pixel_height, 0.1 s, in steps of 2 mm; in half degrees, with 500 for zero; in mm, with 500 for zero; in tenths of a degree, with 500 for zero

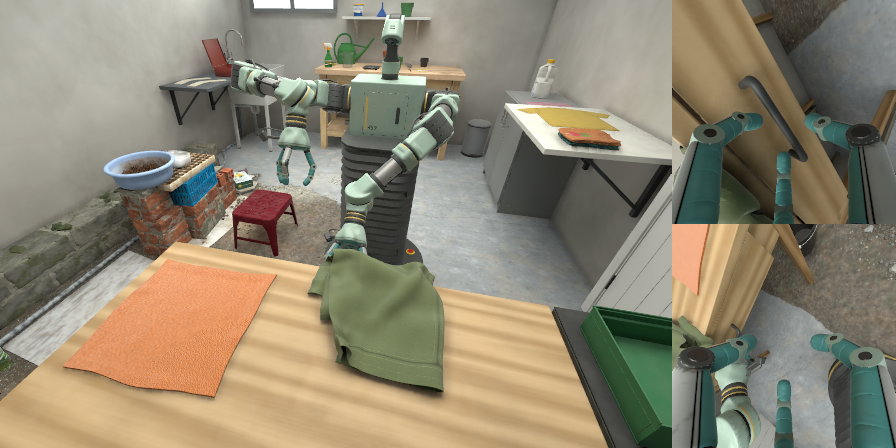R -129 409 824, -10 90 -41, 22 43 88, 69, tips 0 -43 146, 37 21 146, -37 21 146. L 27 587 596, -18 64 -74, 15 77 62, 55, tips 0 35 147, 31 -18 147, -31 -18 147. Base. Camera 1358, 0 57 82, 100 -1 0

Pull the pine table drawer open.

R291179474500500500501t500500500i500500500m500500500 L342284379500500500499t500501499i500500499m500500500
